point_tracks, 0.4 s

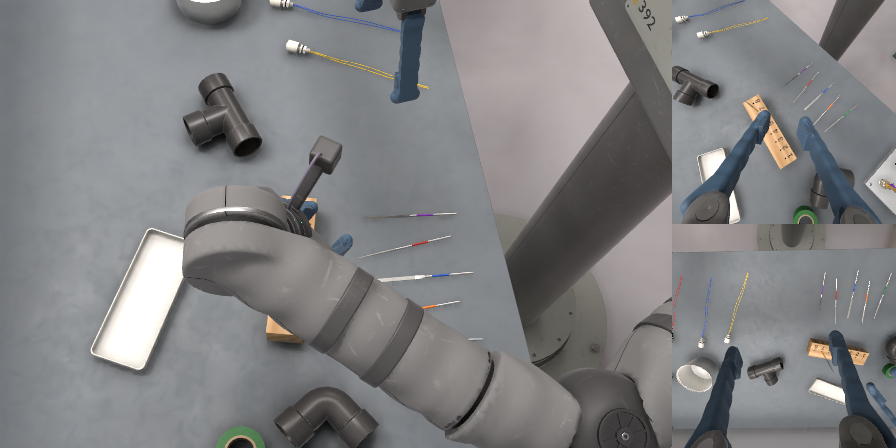R 61 -214 878, -6 41 91, 29 88 -37, 124. L -17 8 831, 26 -3 97, 71 68 -17, 40. Camera 962, 6 -41 -91
0: (399.6, -26.2, 0.769)
1: (367.5, -0.3, 0.905)
2: (405.2, 93.9, 0.851)
10: (286.2, 234.6, 0.715)
11: (338.8, 247.8, 0.826)
12: (301.5, 212.0, 0.836)

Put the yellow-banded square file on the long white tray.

0: (399.5, -26.3, 0.769)
1: (367.4, -0.3, 0.905)
2: (405.2, 93.9, 0.851)
10: (241.2, 259.2, 0.778)
11: (301.5, 240.0, 0.885)
12: (259.4, 216.0, 0.892)
